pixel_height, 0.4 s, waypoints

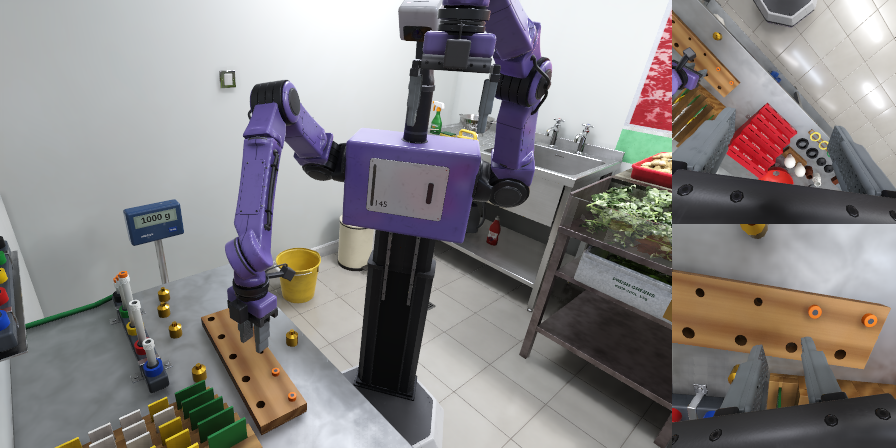R -146 595 639, -1 100 0, 80 1 -59, 36. L 176 123 623, 0 100 0, 96 0 -28, 94. Base. Camera 704, 2 44 90, 100 -4 0

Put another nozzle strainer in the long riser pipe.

R274361061500500500500 L445119581500500500500 B500500500
